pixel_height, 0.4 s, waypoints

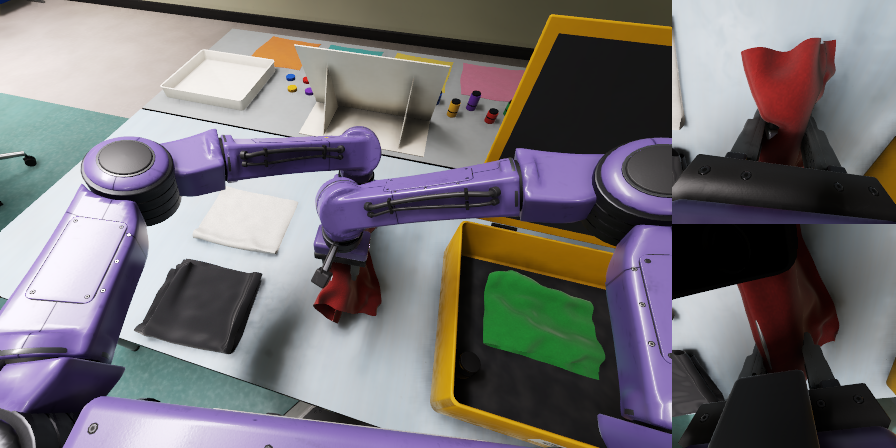R 12 559 282, 1 100 0, 98 -1 -21, 43. L 39 561 409, 0 100 0, 98 0 -20, 44. Base. Head 6 54. Camera 645, 0 81 58, 100 0 0

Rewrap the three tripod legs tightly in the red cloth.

R325258117501499500491 L338209115500499499491 B500500500 E500500
